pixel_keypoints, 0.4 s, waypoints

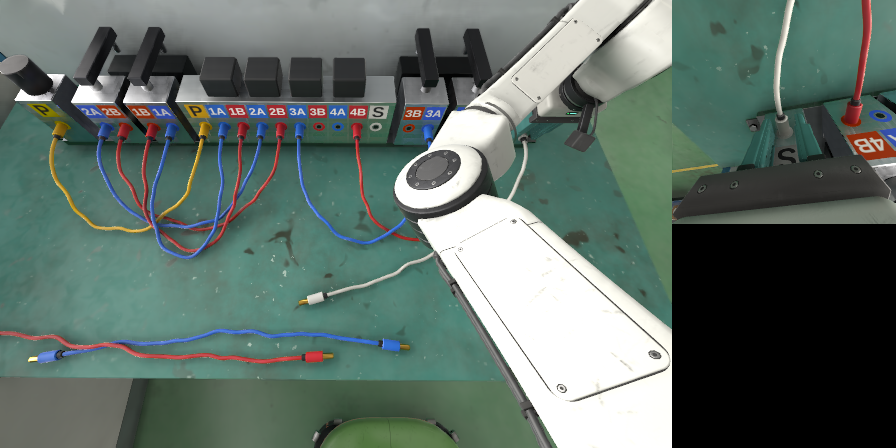R 389 -190 571, 0 15 99, -100 0 0, 30. Base. Head 0 67. Camera 543, 0 -39 -92

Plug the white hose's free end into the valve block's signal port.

R728315420688370439664377434 B500500500
